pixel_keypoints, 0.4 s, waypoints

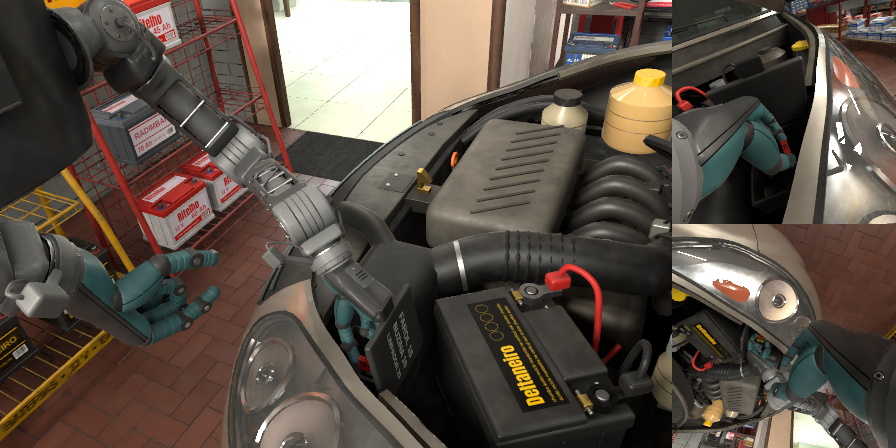R -131 55 547, 74 -32 60, -9 83 55, 17, tips 15 25 124, 16 69 125, 6 43 74, -10 40 66. L 42 192 775, 3 95 30, -85 -13 50, 11, tips 16 -32 124, 15 -70 125, 6 -45 63, -10 -43 56. Camera 1367, -10 -81 -58

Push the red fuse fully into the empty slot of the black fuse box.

R252656500370555498372601502t500500500i500501500m500500499r500500500 L527588507522699503534704510t501483495i502517496r500500500
